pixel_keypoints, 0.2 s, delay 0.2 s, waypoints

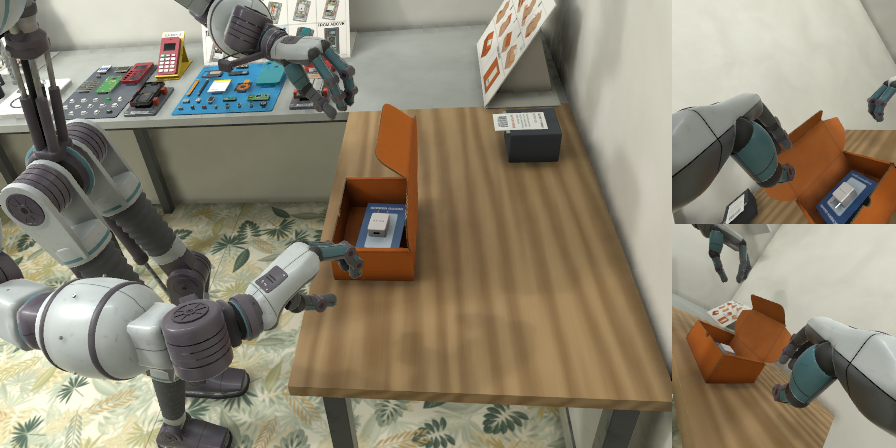R 1 93 940, 64 23 73, 47 -87 -14, 39, tips 21 28 153, 30 87 155, 6 88 155. L 5 -228 1107, 59 79 14, -54 26 80, 25, tips 18 -21 152, 29 -66 155, 6 -67 153. Base. Camera 1531, -11 -78 -62

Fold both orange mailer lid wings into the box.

R447568500490611500509561499t500499500i500500500m500501499 L465232516491321515502311518t500500500i500501500m500501500 B500500500
